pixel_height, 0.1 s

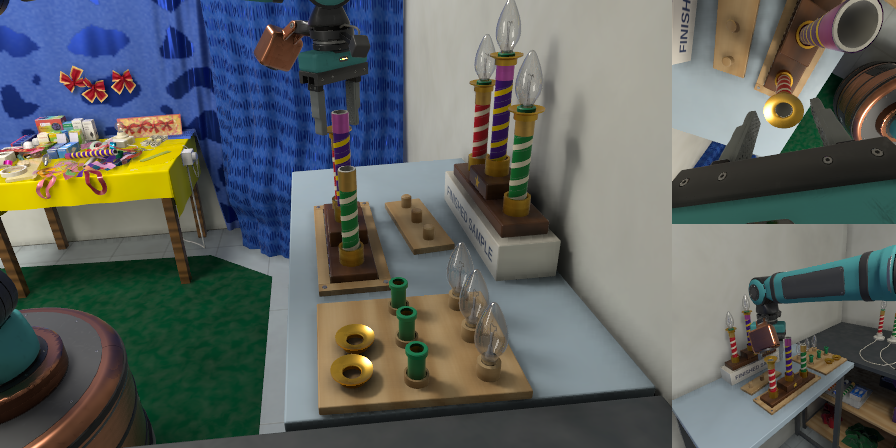R -13 241 863, 0 100 0, -74 0 -67, 63. Camera 430, -3 45 89, 100 6 0

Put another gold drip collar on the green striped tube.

R335095237500501500500
